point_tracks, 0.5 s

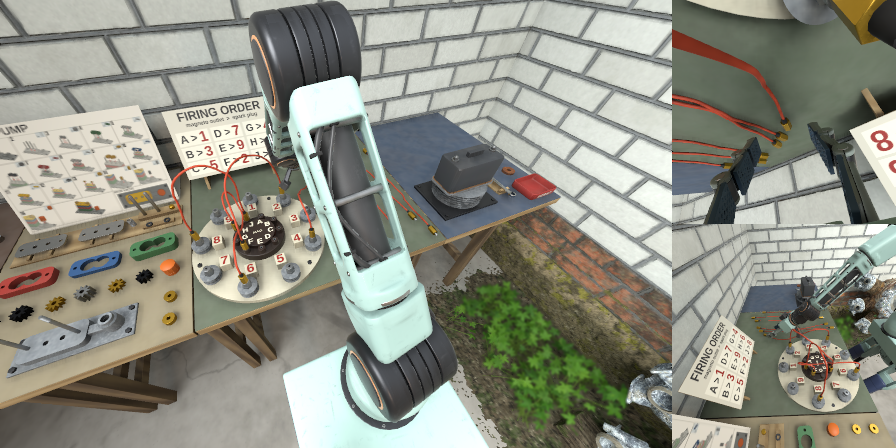R -103 -202 860, 10 -8 99, -99 -11 9, 70. Base. Camera 591, 0 -65 -76
0: (297.4, 160.1, 0.741)
1: (318.5, 167.1, 0.856)
2: (293.8, 165.0, 0.864)
base: (0.000, 0.000, 0.000)

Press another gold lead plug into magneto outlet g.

0: (298.7, 161.1, 0.752)
1: (319.0, 167.7, 0.867)
2: (294.6, 165.8, 0.875)
